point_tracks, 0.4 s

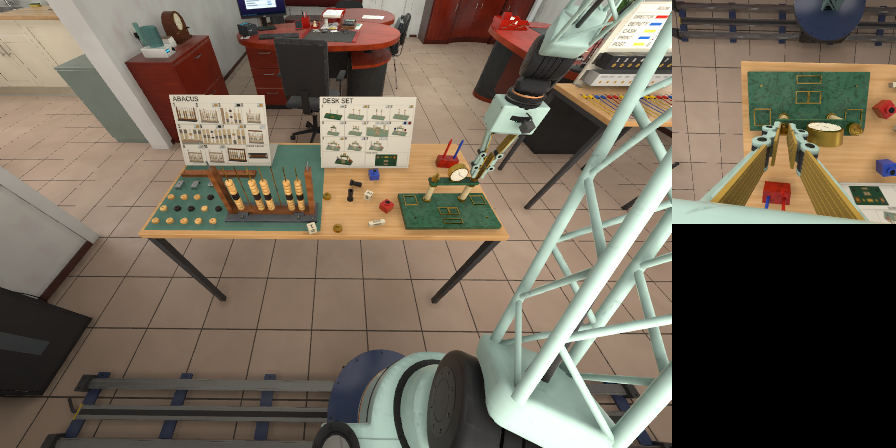R 515 -192 806, 0 62 78, -99 -10 8, 14. Base. Camera 1447, 0 -62 -79
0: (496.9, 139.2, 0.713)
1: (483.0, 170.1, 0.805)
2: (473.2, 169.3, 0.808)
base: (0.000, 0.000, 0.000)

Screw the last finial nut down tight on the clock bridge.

0: (497.1, 139.0, 0.711)
1: (485.4, 170.4, 0.802)
2: (471.0, 168.5, 0.809)
